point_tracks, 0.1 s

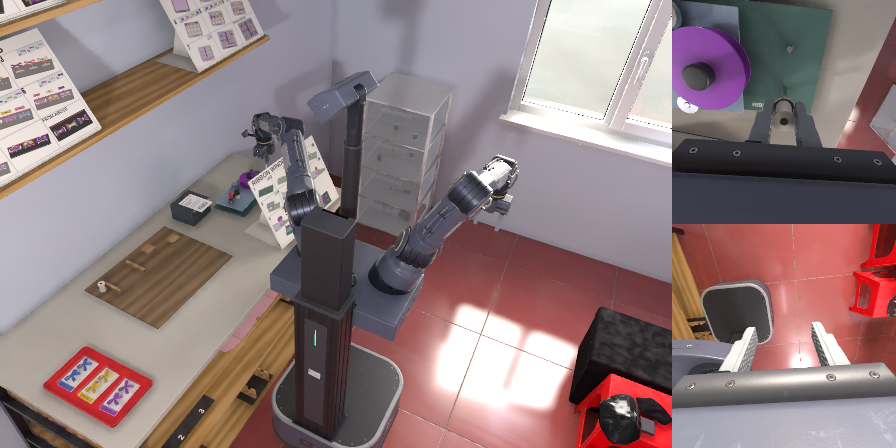R 506 -2 1807, -4 77 64, 89 33 -33, 62. L -316 -259 2401, -4 77 64, 39 -58 72, 23. Base. Camera 1441, 4 -77 -64
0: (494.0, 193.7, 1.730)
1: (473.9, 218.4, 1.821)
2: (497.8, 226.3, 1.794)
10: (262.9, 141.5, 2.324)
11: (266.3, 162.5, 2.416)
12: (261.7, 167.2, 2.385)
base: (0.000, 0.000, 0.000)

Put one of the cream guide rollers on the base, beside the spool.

0: (493.9, 193.6, 1.731)
1: (473.9, 218.3, 1.821)
2: (497.8, 226.3, 1.794)
10: (263.2, 145.4, 2.338)
11: (266.2, 166.5, 2.427)
12: (262.6, 170.3, 2.403)
